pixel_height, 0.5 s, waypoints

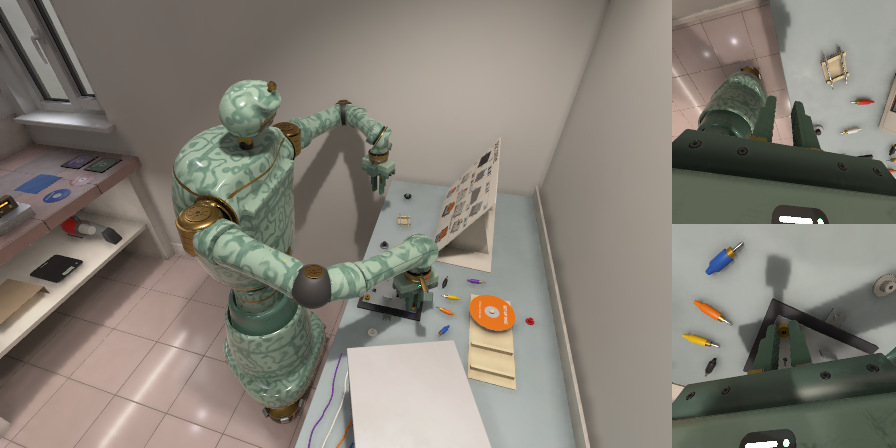R 172 815 632, 0 100 0, -94 0 -34, 14. L 115 724 1084, 1 100 0, 73 -1 -68, 21. Base. Camera 857, -3 63 78, 100 5 0

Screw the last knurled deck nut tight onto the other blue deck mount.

R412303043501629500495 L377188133500500501500 B500500500
